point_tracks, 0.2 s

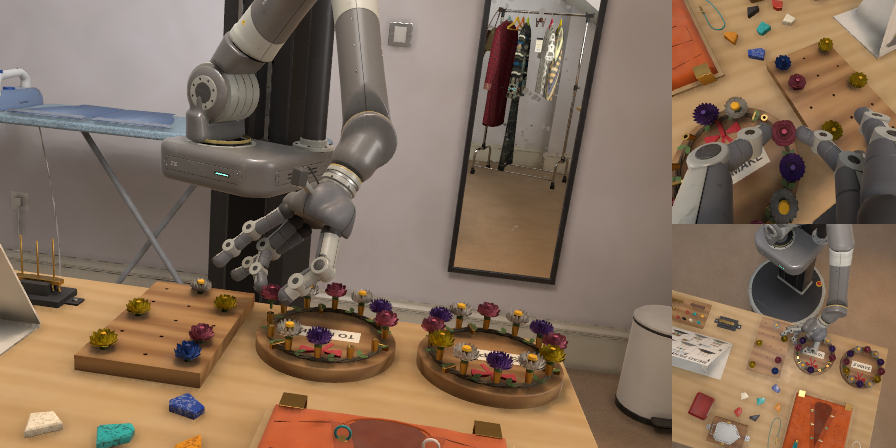R -88 89 992, -50 81 -29, -76 -26 60, 29, tips 0 -27 176, 30 95 176, 0 25 178, -30 106 172. Camera 453, 8 -96 -28
0: (317.2, 217.4, 1.027)
1: (287.5, 288.4, 0.978)
2: (264.3, 278.2, 1.007)
3: (0.000, -0.027, 0.176)
4: (0.030, 0.095, 0.176)
5: (0.000, 0.025, 0.178)
6: (-0.030, 0.106, 0.172)

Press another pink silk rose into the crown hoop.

0: (316.4, 220.7, 1.028)
1: (283.2, 290.2, 0.983)
2: (266.9, 282.9, 1.004)
3: (0.000, -0.016, 0.172)
5: (0.000, 0.007, 0.172)
6: (-0.030, 0.105, 0.172)
